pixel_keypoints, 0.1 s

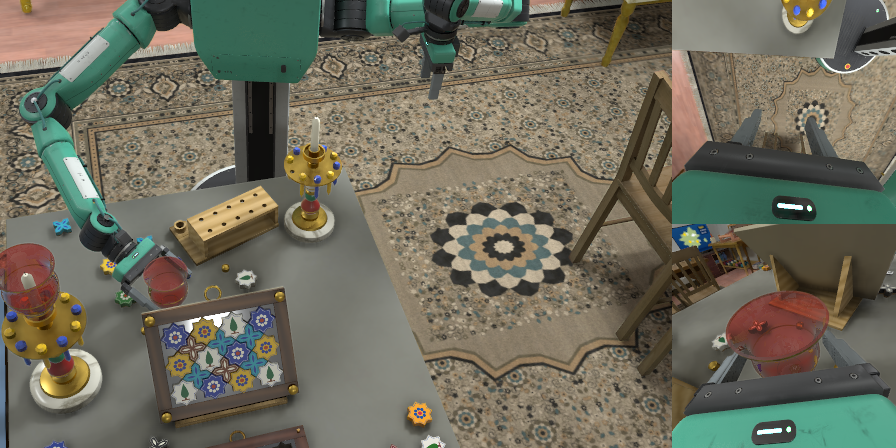R -377 150 1728, 77 64 1, -51 62 -60, 110. L 207 -310 1676, -7 66 74, -15 -74 65, 65. Base. Camera 2298, 7 -66 -75

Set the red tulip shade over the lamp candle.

R294547500352569500316626500 L601220500 B500500500
